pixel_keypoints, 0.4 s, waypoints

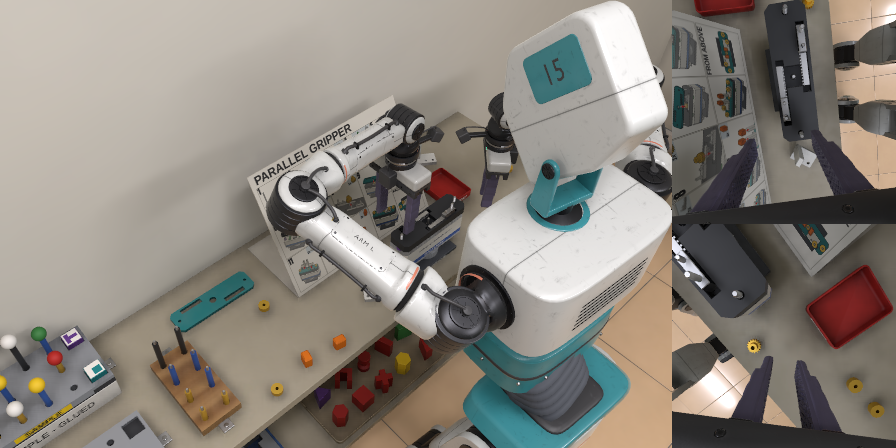R 358 -66 1599, 0 67 74, 9 -74 66, 30. L 128 -16 1447, 0 67 75, 66 56 -50, 72. Base. Camera 2070, 0 -67 -74

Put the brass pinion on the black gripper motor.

R654435490645502490643479490 L498474468512553468483515470 B500500500
